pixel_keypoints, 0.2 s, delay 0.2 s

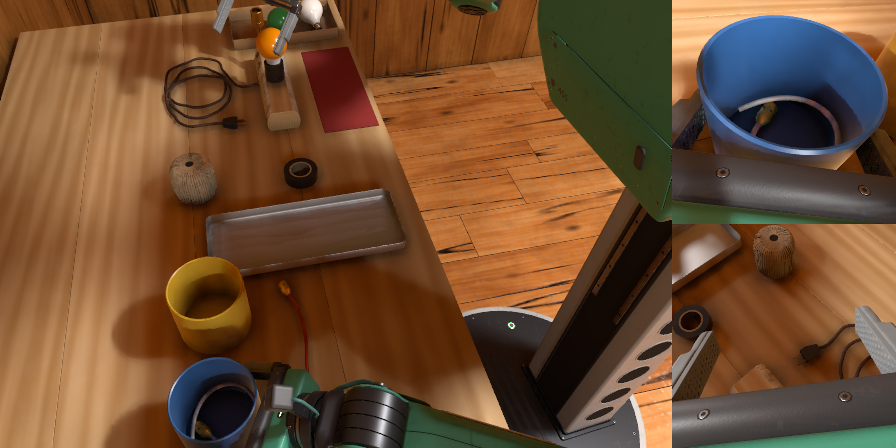R -155 -333 1000, -39 92 5, -91 -39 16, 110. L -147 236 703, -89 8 45, 26 -73 63, 106. Camera 737, -1 -65 -76

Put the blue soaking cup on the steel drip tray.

R438133500444238500381201500 L470763454400699448369812472
